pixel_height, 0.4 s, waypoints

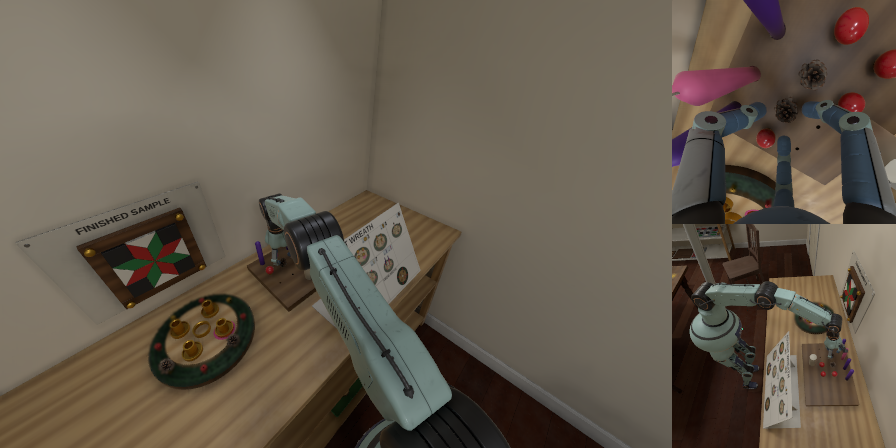R -215 697 726, -5 99 14, 75 13 -65, 47, tips 0 -31 146, 28 16 147, -28 16 146. Base. Camera 782, 0 60 80, 100 0 0

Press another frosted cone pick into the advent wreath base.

R282261048500500500501i500500500m500500500 B500500500
